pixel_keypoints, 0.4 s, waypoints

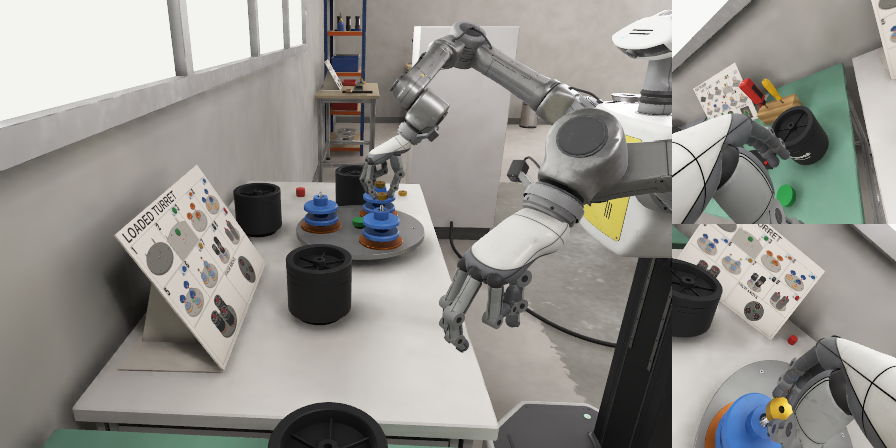R 117 -79 1220, 0 93 37, -100 0 0, 22, tips 15 31 133, 25 69 135, 6 69 135, -11 46 60. L 180 122 583, 0 93 38, 87 -19 45, 71, tips 12 -8 134, 26 -94 135, 7 -94 136, -11 -44 71. Base. Camera 568, 0 -93 -38

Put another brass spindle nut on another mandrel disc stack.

R547395507550464506540464506t503531488i497484494m500485493r500499501 L659512500674632502616665498t500500500i500500500m500500500r500500499 B500500500
